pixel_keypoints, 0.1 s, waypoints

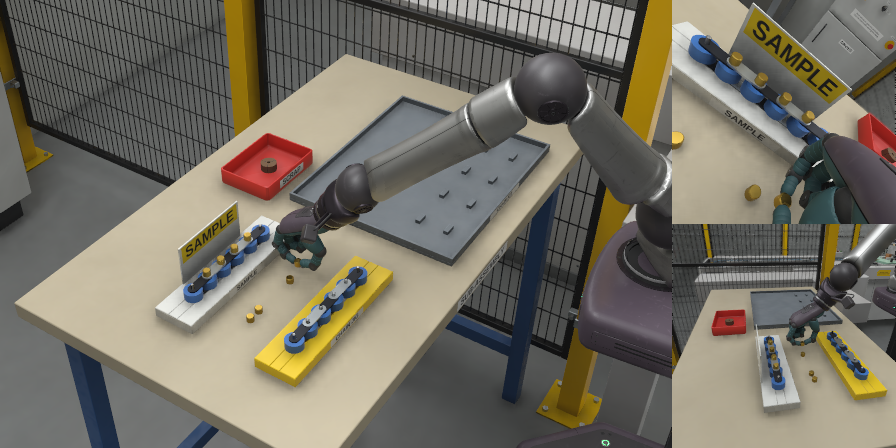R -66 73 1663, 0 78 63, -83 -35 43, 2, tips 18 34 106, 19 58 108, 7 43 68, -10 40 60, -21 39 55. Camera 1125, 0 -78 -63

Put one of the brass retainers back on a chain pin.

R476464475481548477473542475t500502499i501496498m500501498r500500499l500500499
